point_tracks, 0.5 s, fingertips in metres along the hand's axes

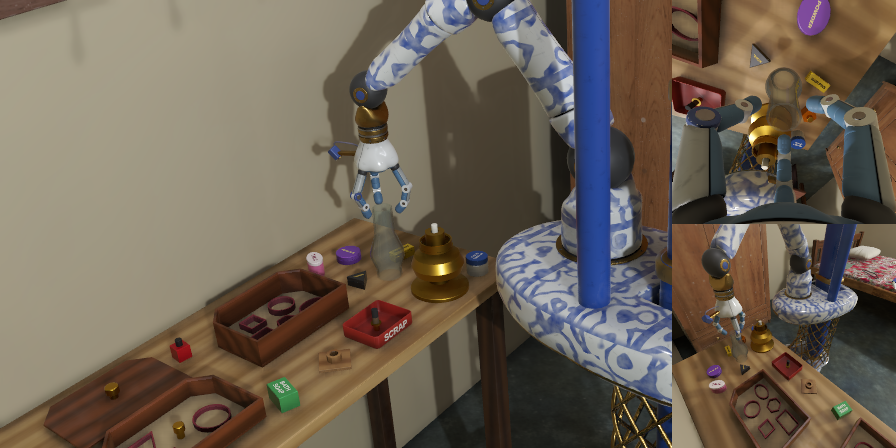R 94 -39 1927, 12 89 44, 78 -36 51, 58, tips 0 -37 146, 32 19 146, -32 19 147. Base. Camera 978, -13 -89 -43
0: (374.4, 150.7, 1.874)
1: (366.0, 211.0, 1.907)
2: (394.8, 197.8, 1.947)
3 thumb: (0.000, -0.037, 0.146)
4 index: (0.032, 0.019, 0.146)
5 middle: (-0.032, 0.019, 0.147)
base: (0.000, 0.000, 0.000)

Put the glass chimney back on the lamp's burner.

0: (376.6, 165.4, 1.887)
1: (368.1, 225.1, 1.920)
2: (396.8, 211.6, 1.960)
3 thumb: (0.000, -0.038, 0.147)
5 middle: (-0.032, 0.019, 0.146)
